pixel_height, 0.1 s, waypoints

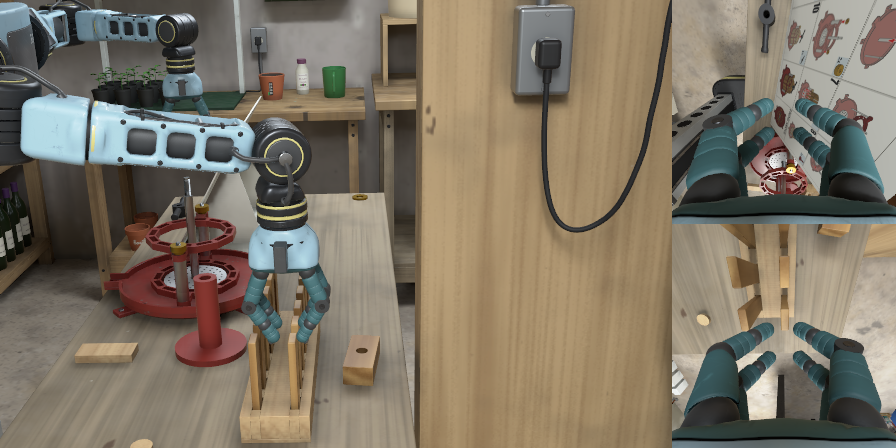R -70 432 865, 1 100 0, 100 -1 -2, 19, tips 18 -18 131, 19 17 131, -19 18 131, -19 -18 131. L -336 366 1670, 0 100 0, 99 0 17, 21, tips 18 19 131, 19 -18 131, -19 -19 131, -19 19 131. Base. Camera 596, -1 33 94, 100 3 0

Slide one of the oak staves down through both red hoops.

R289330155500499500501t500500500i500500500m500500500r500500500 L186133231500499500499t500500500i500500500m500500500r500501500 B500500500
